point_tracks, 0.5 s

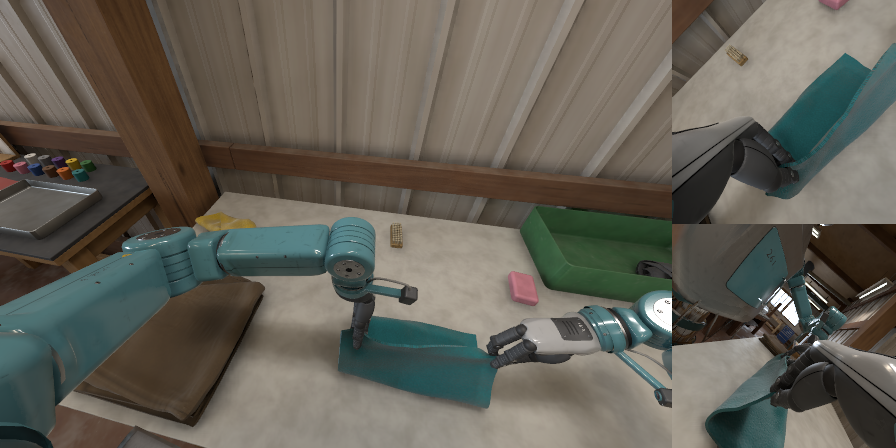R 274 229 441, -47 64 61, -88 -38 -27, 0, tips 13 39 125, 22 48 125, 5 44 124. L 43 213 488, -9 98 17, -24 14 -96, 0, tips 15 -36 125, 22 -49 125, 4 -49 126. Base. Head 18 42. Camera 580, 0 -74 -67
0: (568.2, 330.8, 0.368)
1: (500.6, 359.4, 0.444)
2: (492.2, 356.5, 0.439)
3: (0.013, 0.039, 0.125)
4: (0.022, 0.048, 0.125)
5: (0.005, 0.044, 0.124)
10: (364.8, 276.0, 0.468)
11: (356.8, 339.6, 0.478)
12: (358.5, 333.7, 0.497)
13: (0.015, -0.036, 0.125)
14: (0.022, -0.049, 0.125)
15: (0.004, -0.049, 0.126)
base: (0.000, 0.000, 0.000)
head: (0.314, 0.734)

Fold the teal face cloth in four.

0: (553.2, 321.2, 0.408)
1: (491.7, 348.0, 0.484)
2: (484.2, 344.9, 0.478)
3: (0.016, 0.054, 0.120)
4: (0.020, 0.041, 0.122)
5: (0.005, 0.043, 0.123)
10: (367.6, 271.2, 0.510)
11: (359.3, 332.3, 0.508)
12: (360.5, 327.8, 0.528)
13: (0.016, -0.051, 0.120)
14: (0.021, -0.041, 0.122)
15: (0.004, -0.044, 0.123)
head: (0.312, 0.734)
